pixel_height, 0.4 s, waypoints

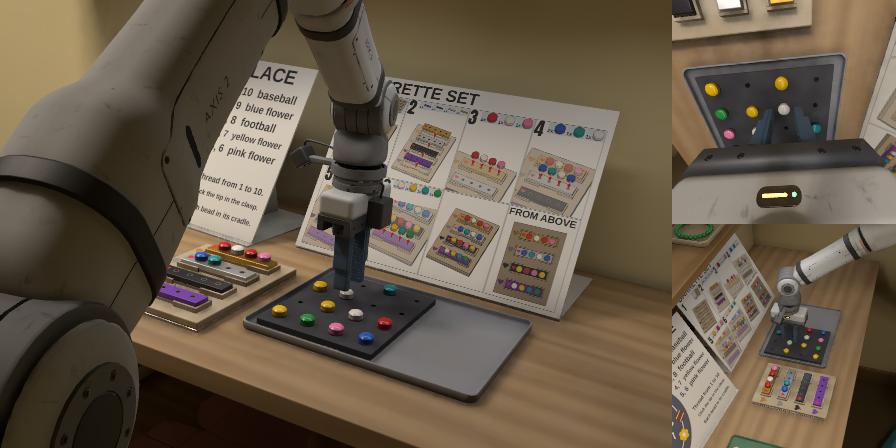R 46 376 935, 0 100 -1, 49 1 87, 29. Camera 419, 2 31 95, 100 -8 0

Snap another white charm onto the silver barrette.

R346287026
